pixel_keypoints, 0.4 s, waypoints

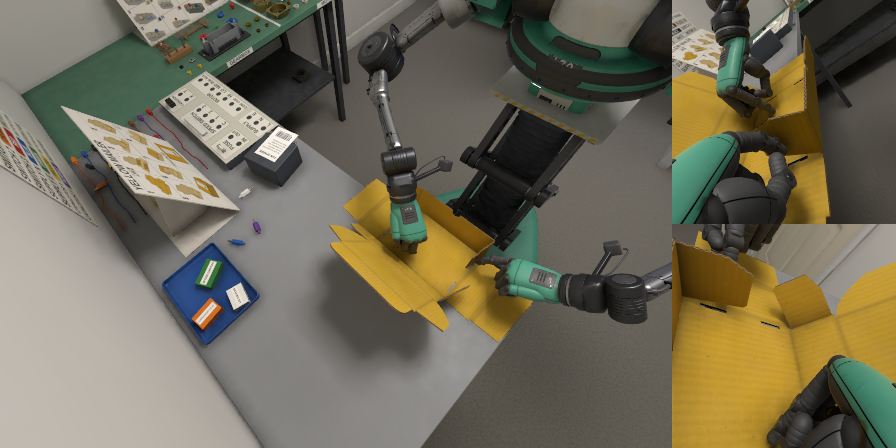R 189 48 804, 11 50 86, 19 84 -51, 0, tips 21 44 80, 18 45 123, 6 44 74, -10 40 67, -22 39 60. L 372 129 726, -10 37 92, 85 51 -12, 0, tips 33 -78 94, 29 -109 122, 5 -41 64, -10 -38 59, -22 -37 55. Base. Camera 1559, -12 -48 -87

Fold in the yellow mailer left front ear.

R579492517573522516576532517t500501500i500503500m500500500r500500500l500500500 L677543522654572517646564520t500500500i499498499m500500500r500500500l501500500 B500500500
